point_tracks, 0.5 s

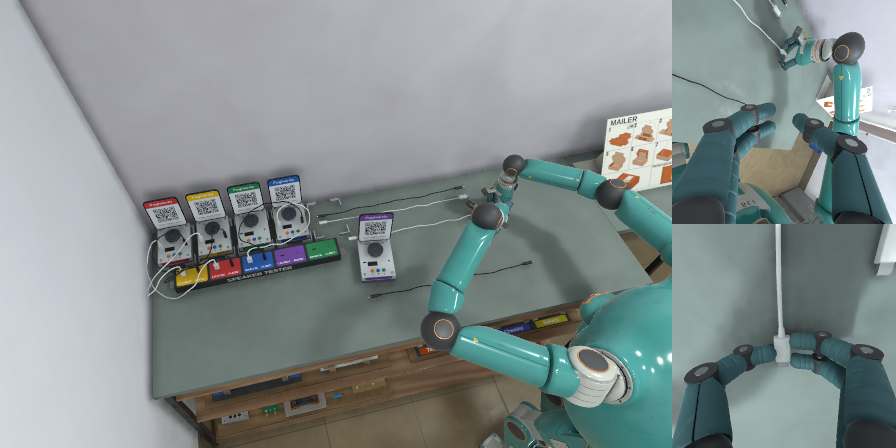R 587 -54 1739, 1 59 81, -23 -78 58, 12, tips 0 -16 128, 12 13 130, -12 13 130. L 476 -16 1365, 45 0 89, 51 -82 -26, 18, tips 0 18 145, 12 -17 147, -12 -17 147. Base. Camera 1388, -1 -59 -80
0: (503.3, 187.2, 1.642)
1: (496.0, 211.8, 1.730)
2: (492.3, 205.2, 1.748)
3: (0.000, -0.016, 0.128)
4: (0.012, 0.013, 0.130)
5: (-0.012, 0.013, 0.130)
10: (493.1, 217.0, 1.258)
11: (503.5, 212.2, 1.360)
12: (495.7, 223.0, 1.369)
13: (0.000, 0.018, 0.145)
14: (0.012, -0.017, 0.147)
15: (-0.012, -0.017, 0.147)
base: (0.000, 0.000, 0.000)

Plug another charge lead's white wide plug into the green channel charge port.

0: (510.6, 184.3, 1.581)
1: (493.0, 208.1, 1.669)
2: (489.9, 203.7, 1.678)
3: (0.000, -0.012, 0.127)
4: (0.012, 0.010, 0.129)
5: (-0.012, 0.009, 0.128)
10: (481.8, 213.3, 1.282)
11: (492.8, 208.8, 1.384)
12: (485.2, 219.4, 1.394)
13: (0.000, 0.019, 0.145)
